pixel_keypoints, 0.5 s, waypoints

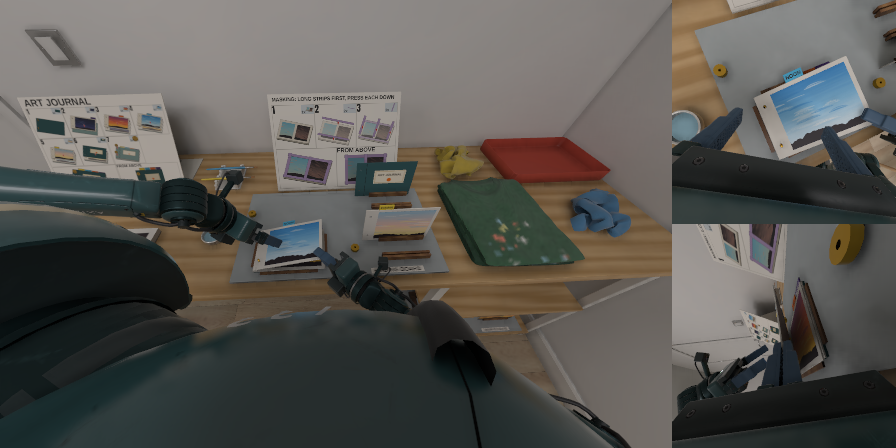R -40 75 561, -69 -44 57, 22 62 76, 1. L -192 21 553, 24 27 93, 85 40 -34, 110. Base. Head 22 50. Camera 538, 0 -64 -77

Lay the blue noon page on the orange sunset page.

R518585499478530456487554538 B500500500 E500500
